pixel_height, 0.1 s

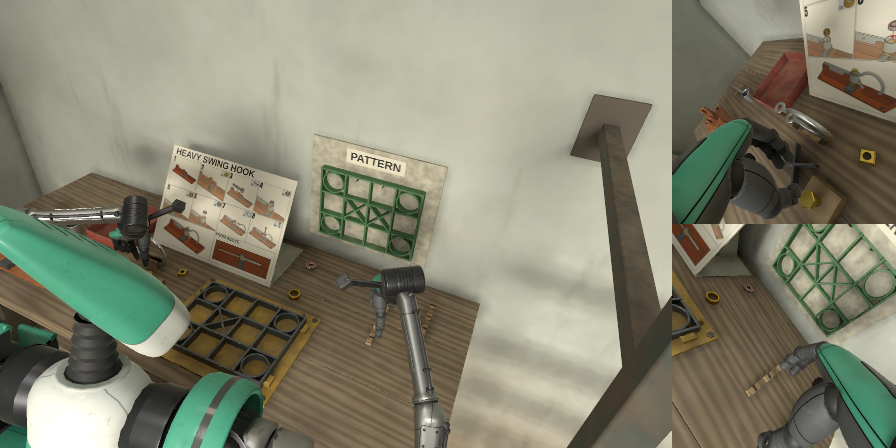R 136 708 673, 0 100 0, 2 0 100, 78, tips 15 0 124, 24 93 125, 6 94 125, -10 40 66, -22 39 59. L -452 745 873, 0 100 -1, 64 -1 -77, 25, tips 15 -26 124, 24 -67 125, 6 -67 125, -10 -40 66, -21 -39 59. Base. Camera 851, 4 57 82, 100 -6 0

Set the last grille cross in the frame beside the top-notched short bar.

R377314143500500500501t500500500i500500500m500499500r500500500l500500500 L131256086500479501499t500500500m500500500r500500500l500500500 B500500500
